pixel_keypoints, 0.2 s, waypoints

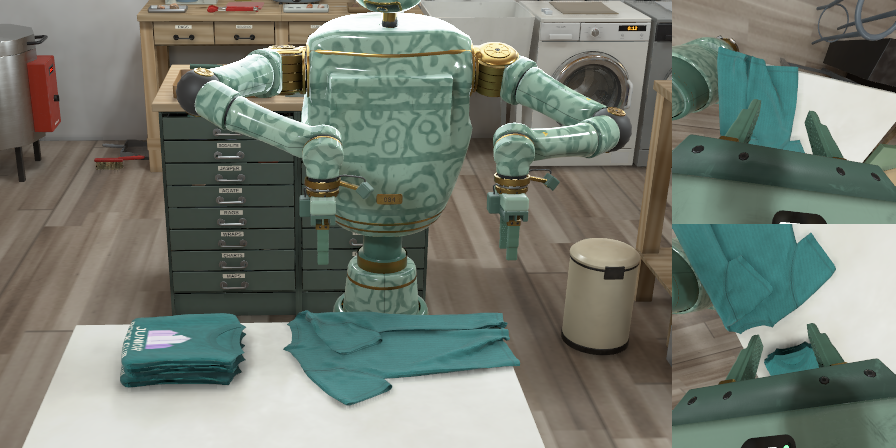R -26 56 1896, 0 95 31, 2 31 -95, 60. L 345 49 1929, 0 95 31, 3 31 -95, 60. Base. Camera 1803, 1 -92 -38

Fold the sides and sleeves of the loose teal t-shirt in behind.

R486453500 L673449500 B522509500
